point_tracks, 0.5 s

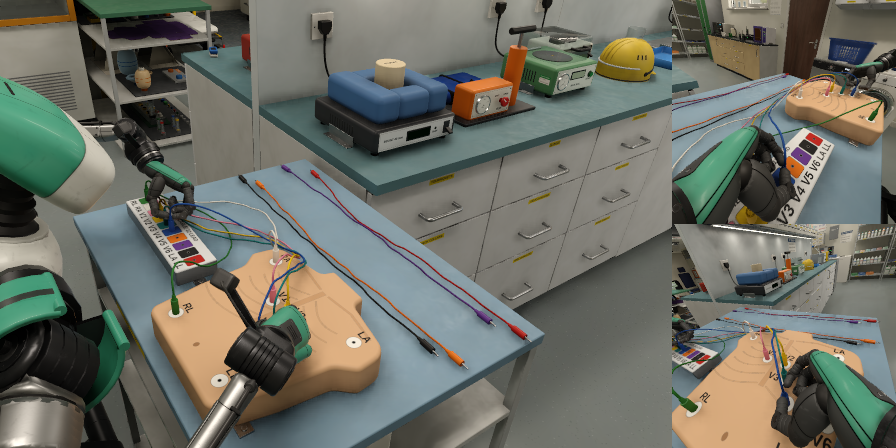R -119 169 835, -52 33 79, 71 -35 62, 6, tips 18 32 106, 18 62 108, 7 44 74, -10 40 66, -21 39 59. L -342 -3 1142, -2 98 -18, -100 -2 -2, 0, tips 19 -37 105, 19 -57 107, 6 -43 75, -10 -40 67, -21 -39 60. Base. Camera 1523, 5 -84 -53
0: (293.2, 319.0, 0.741)
1: (249.5, 338.7, 0.827)
2: (263.2, 330.5, 0.843)
3: (0.018, 0.032, 0.106)
4: (0.018, 0.062, 0.108)
5: (0.007, 0.044, 0.074)
6: (-0.010, 0.040, 0.066)
7: (-0.021, 0.039, 0.059)
10: (174.1, 165.5, 1.164)
11: (165.0, 221.4, 1.142)
12: (174.7, 221.7, 1.143)
13: (0.019, -0.037, 0.105)
14: (0.019, -0.057, 0.107)
15: (0.006, -0.043, 0.075)
16: (-0.010, -0.040, 0.067)
17: (-0.021, -0.039, 0.060)
base: (0.000, 0.000, 0.000)

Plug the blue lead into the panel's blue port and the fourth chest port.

0: (294.1, 319.0, 0.742)
1: (250.1, 338.7, 0.828)
2: (264.1, 330.4, 0.845)
3: (0.018, 0.031, 0.107)
10: (175.1, 171.3, 1.171)
11: (165.6, 226.9, 1.149)
12: (175.5, 227.2, 1.150)
13: (0.020, -0.053, 0.096)
14: (0.022, -0.041, 0.098)
15: (0.006, -0.043, 0.072)
16: (-0.010, -0.040, 0.063)
17: (-0.021, -0.039, 0.057)
base: (0.000, 0.000, -0.001)
